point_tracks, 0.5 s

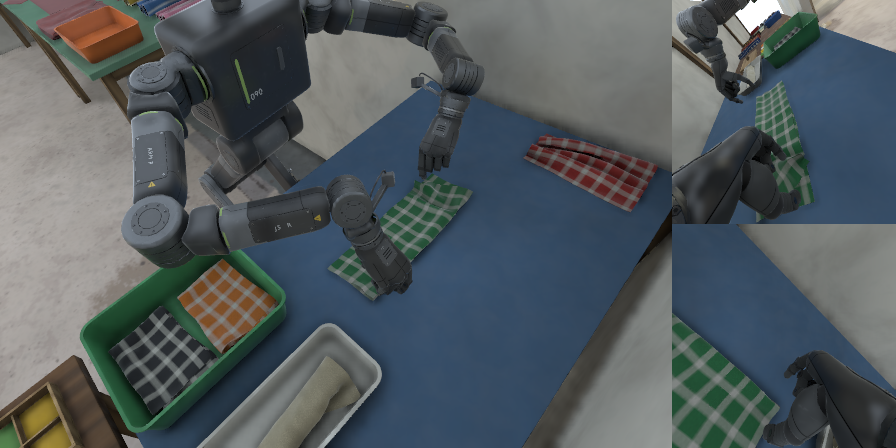R 97 107 755, -8 49 87, 79 56 -25, 48, tips 15 4 125, 15 90 126, 6 44 74, -10 40 66, -21 39 60. L 238 -144 943, 12 61 79, 55 -70 46, 29, tips 15 -16 124, 15 -77 126, 7 -43 74, -10 -40 66, -22 -39 60. Base. Camera 740, -12 -61 -79
0: (395.4, 250.5, 0.651)
1: (369.0, 265.8, 0.764)
2: (396.3, 285.7, 0.747)
3: (0.015, 0.004, 0.125)
4: (0.015, 0.090, 0.126)
5: (0.006, 0.044, 0.074)
6: (-0.010, 0.040, 0.066)
7: (-0.021, 0.039, 0.060)
10: (432.6, 128.4, 0.848)
11: (432.7, 160.4, 0.954)
12: (424.2, 172.6, 0.932)
13: (0.015, -0.016, 0.124)
14: (0.015, -0.077, 0.126)
15: (0.007, -0.043, 0.074)
16: (-0.010, -0.040, 0.066)
17: (-0.022, -0.039, 0.060)
base: (0.000, 0.000, 0.000)

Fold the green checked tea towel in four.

0: (395.3, 250.6, 0.651)
1: (368.9, 265.9, 0.764)
2: (396.2, 285.8, 0.747)
5: (0.006, 0.044, 0.073)
6: (-0.010, 0.041, 0.066)
10: (434.3, 125.4, 0.842)
11: (433.8, 157.9, 0.948)
12: (425.9, 170.4, 0.925)
14: (0.015, -0.078, 0.125)
15: (0.006, -0.043, 0.074)
17: (-0.021, -0.039, 0.060)
